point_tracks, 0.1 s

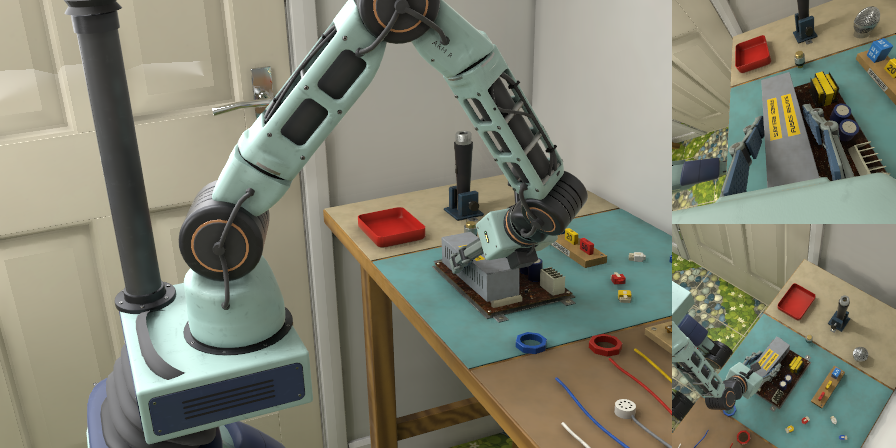R 238 58 1330, -19 31 93, 96 -16 24, 66. Base. Camera 652, -6 -91 -40
0: (506.9, 236.9, 1.218)
1: (455.1, 262.9, 1.320)
2: (502.5, 253.8, 1.341)
base: (0.000, 0.000, 0.000)

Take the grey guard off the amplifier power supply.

0: (506.8, 236.8, 1.218)
1: (465.1, 260.9, 1.324)
2: (492.6, 255.6, 1.336)
